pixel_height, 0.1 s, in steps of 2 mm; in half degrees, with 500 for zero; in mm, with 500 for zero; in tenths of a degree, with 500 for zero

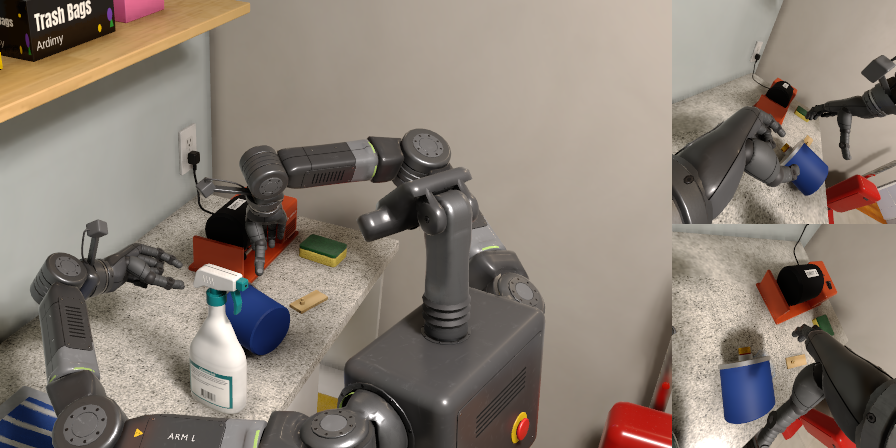R -102 799 1296, 7 97 -24, -10 25 96, 96, tips 15 -35 108, 21 128 109, 4 129 110, -12 129 106, -30 121 88. L -243 777 1215, 89 41 19, 21 1 -98, 33, tips 15 -14 124, 15 -79 125, 7 -44 74, -10 -40 66, -21 -39 60. Base. Camera 1831, 3 48 88, 100 -5 0

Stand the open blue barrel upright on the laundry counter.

R257265513495519500500t500500499i500500501m500500500r500500500l499502497 L175273527t500500500i499500500m500500500r500500500l500500500 B500500500
